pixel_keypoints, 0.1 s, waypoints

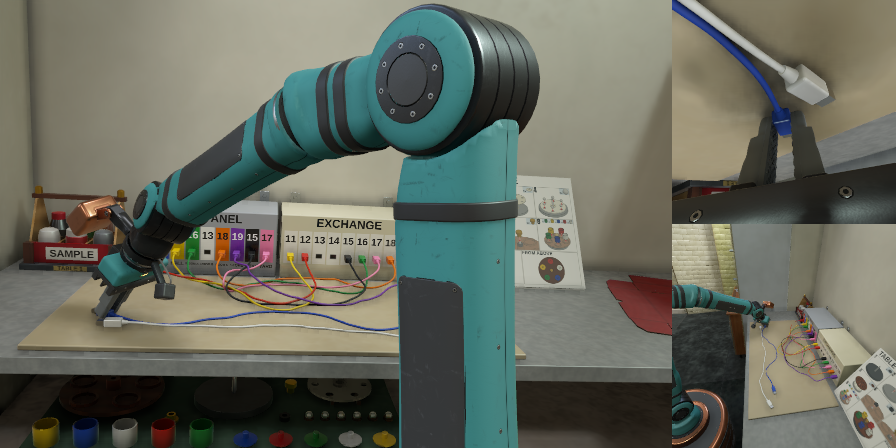R -392 143 981, -57 72 39, -43 15 -89, 14. Camera 381, 6 -98 -19

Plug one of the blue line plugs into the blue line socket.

R305537502278608496270613509
